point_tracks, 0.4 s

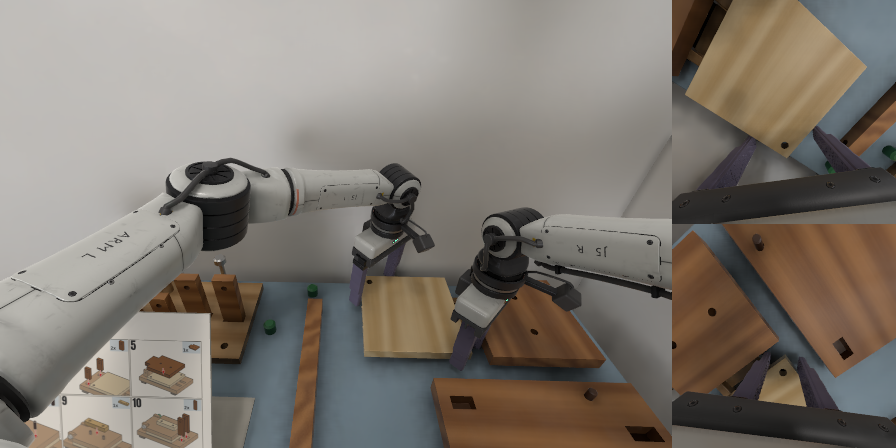R 233 226 551, 0 83 56, -73 38 -56, 50. L 82 136 682, -8 77 63, -73 39 -57, 104. Base. Camera 533, 0 -83 -56
0: (484.0, 303.8, 0.483)
1: (474.9, 337.8, 0.571)
2: (455.6, 361.8, 0.531)
10: (381.7, 244.8, 0.607)
11: (352.6, 298.9, 0.647)
12: (389.5, 271.0, 0.718)
base: (0.000, 0.000, 0.000)

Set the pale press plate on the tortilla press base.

0: (478.5, 300.9, 0.487)
1: (469.5, 334.3, 0.576)
2: (450.0, 358.0, 0.536)
10: (385.9, 247.0, 0.601)
11: (356.6, 301.6, 0.642)
12: (393.6, 273.4, 0.711)
